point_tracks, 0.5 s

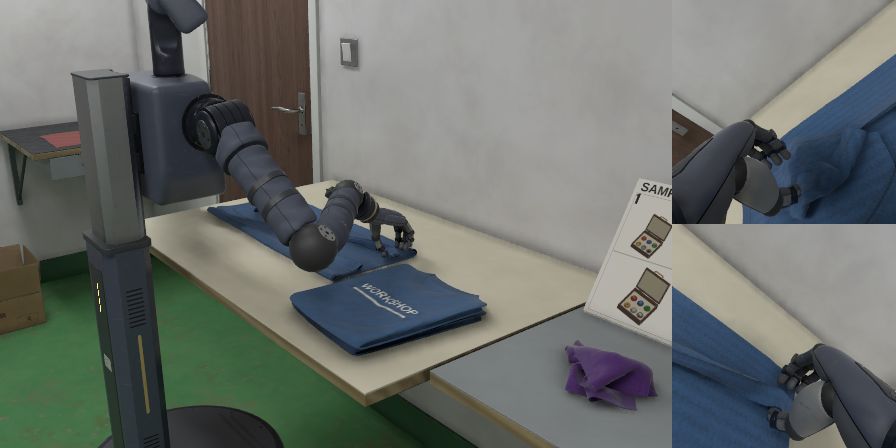R 139 60 1871, 20 88 42, 79 -40 46, 33, tips 15 23 124, 21 70 125, 4 71 125, -13 71 122, -28 73 109. L -201 -89 2198, 19 88 43, -80 39 -46, 33, tips 15 -23 124, 21 -71 125, 4 -71 125, -13 -70 121, -28 -72 109. Base. Camera 1489, -2 -95 -32
0: (382.3, 204.2, 1.820)
1: (382.4, 251.3, 1.859)
2: (398.3, 242.6, 1.883)
3: (0.015, 0.023, 0.124)
4: (0.021, 0.070, 0.125)
5: (0.004, 0.071, 0.125)
6: (-0.013, 0.071, 0.122)
7: (-0.028, 0.073, 0.109)
10: (257.3, 155.5, 2.146)
11: (259.3, 196.3, 2.186)
12: (274.2, 189.6, 2.210)
13: (0.015, -0.023, 0.124)
14: (0.021, -0.071, 0.125)
15: (0.004, -0.071, 0.125)
16: (-0.013, -0.070, 0.121)
17: (-0.028, -0.072, 0.109)
base: (0.000, 0.000, 0.000)

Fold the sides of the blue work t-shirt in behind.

0: (391.8, 200.6, 1.836)
1: (381.8, 248.5, 1.856)
2: (398.0, 244.8, 1.885)
4: (0.021, 0.071, 0.126)
10: (259.5, 148.8, 2.144)
11: (259.4, 189.7, 2.184)
12: (276.5, 185.1, 2.195)
17: (-0.028, -0.073, 0.109)
